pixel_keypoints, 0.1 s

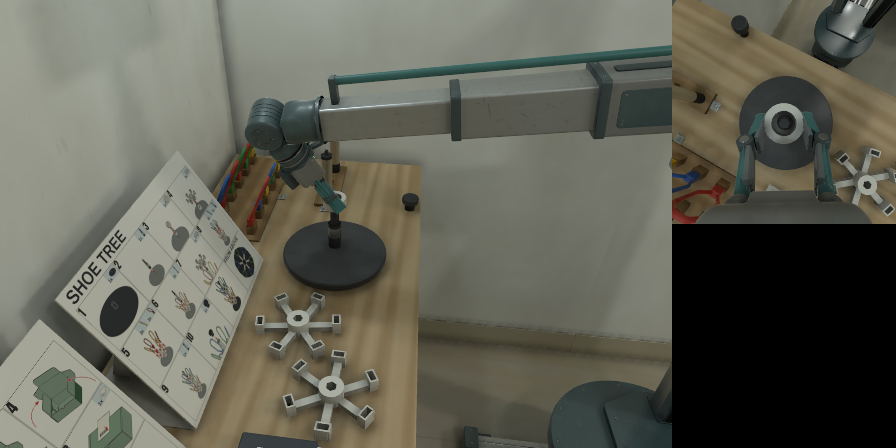R -7 -52 1085, 51 55 66, 37 54 -75, 44. Base. Camera 749, -1 -81 -59

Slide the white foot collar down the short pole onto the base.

R465422513491465508501484515 B500500500
